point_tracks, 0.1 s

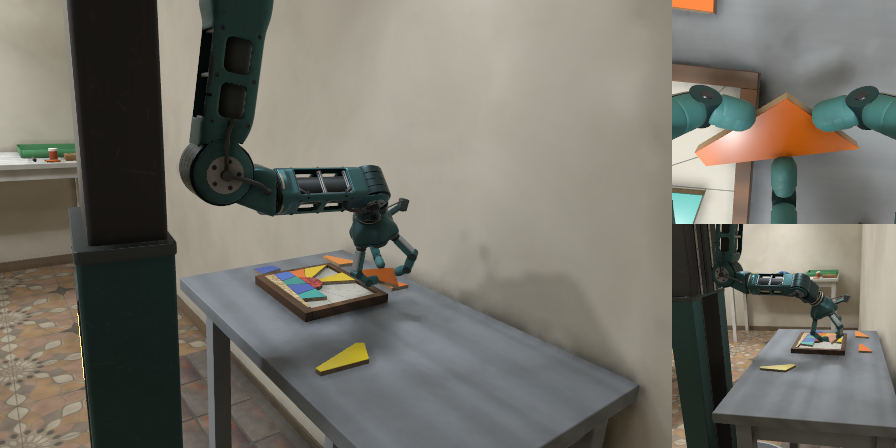R 101 105 1014, 26 85 46, 19 42 -89, 41, tips 0 -29 137, 25 14 137, -26 15 137. Base. Camera 1230, 4 -97 -25
0: (371.2, 224.8, 0.958)
1: (380.4, 266.9, 1.041)
2: (388.6, 282.3, 0.986)
3: (0.000, -0.029, 0.137)
4: (0.025, 0.014, 0.137)
5: (-0.026, 0.015, 0.137)
base: (0.000, 0.000, 0.000)

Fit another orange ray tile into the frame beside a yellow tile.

0: (363.5, 222.3, 1.002)
1: (365.3, 266.0, 1.079)
2: (375.8, 275.9, 1.040)
3: (0.000, -0.025, 0.135)
4: (0.020, 0.011, 0.134)
5: (-0.020, 0.012, 0.134)
